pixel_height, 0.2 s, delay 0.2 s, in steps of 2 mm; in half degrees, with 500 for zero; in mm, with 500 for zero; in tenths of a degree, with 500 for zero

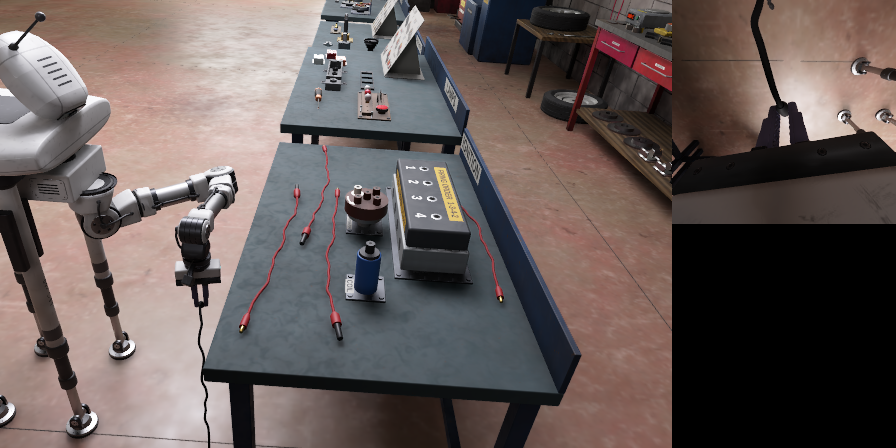R -306 911 1036, 0 100 -2, -98 0 -20, 13. Base. Camera 1502, 3 53 85, 100 -6 0

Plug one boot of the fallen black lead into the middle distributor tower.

R196275346481502497487
